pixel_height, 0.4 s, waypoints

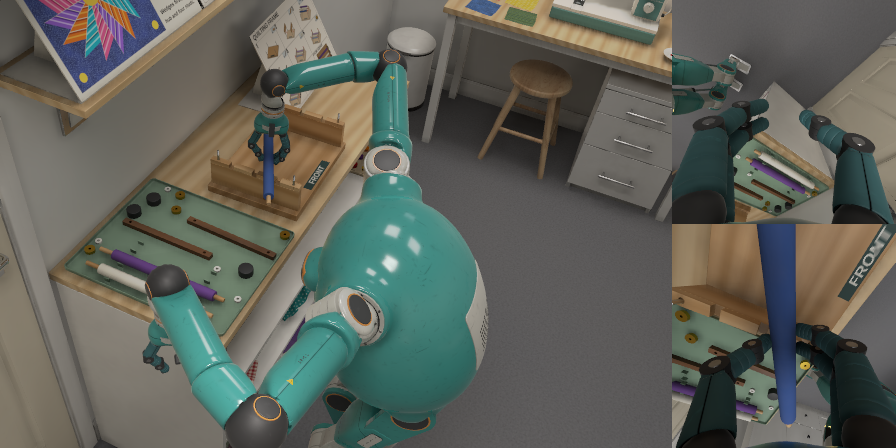R -79 1246 1516, -4 100 0, 100 4 7, 21, tips 0 -20 145, 12 18 146, -12 18 146. L -207 1185 798, 1 100 0, -96 1 -26, 33, tips 0 26 145, 12 -25 146, -12 -25 146. Base. Camera 1403, 6 70 71, 100 -8 0

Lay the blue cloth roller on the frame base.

R291144145500533497485t500525488i500480491m500482493 L177363217500500500501t500500500i500499500m500499500 B500500500
